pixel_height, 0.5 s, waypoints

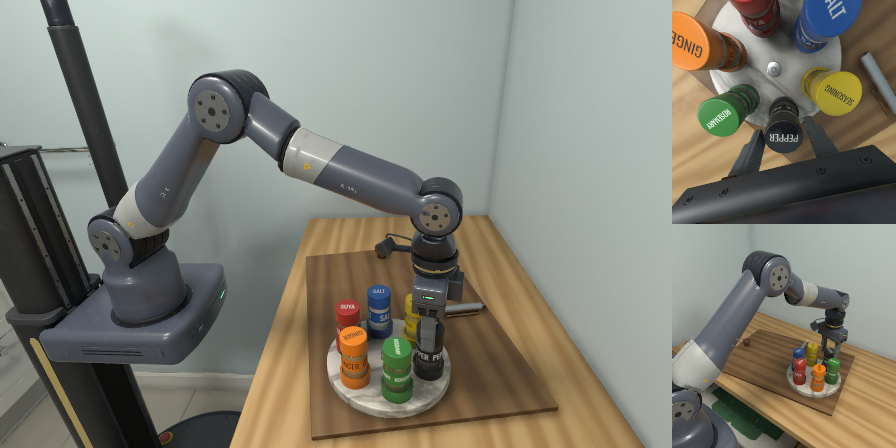R 131 438 491, 0 100 -1, 35 0 94, 54. Base. Camera 556, -3 43 90, 100 6 0

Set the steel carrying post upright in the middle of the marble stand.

R430311158 B500500500
